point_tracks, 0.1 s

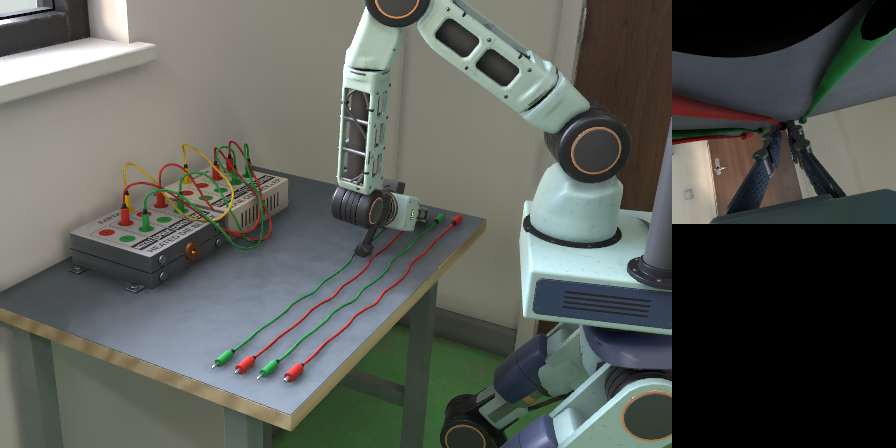R 153 -21 1603, 42 3 91, -88 -21 42, 13. Base. Camera 640, 3 -91 -40
0: (392.6, 208.8, 1.494)
1: (423.1, 213.7, 1.596)
2: (407.4, 210.2, 1.610)
base: (0.000, 0.000, 0.000)

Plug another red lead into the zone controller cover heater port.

0: (393.1, 209.6, 1.494)
1: (420.6, 214.1, 1.598)
2: (411.0, 212.0, 1.607)
